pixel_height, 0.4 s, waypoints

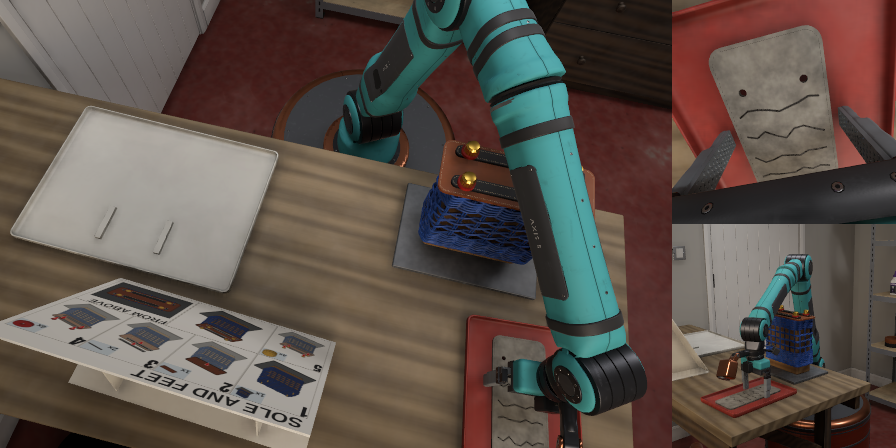R 362 807 56, 0 100 0, 99 0 -16, 107. Base. Camera 826, 4 91 40, 100 -5 0

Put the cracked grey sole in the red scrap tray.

R524384031500500500503 B500500500
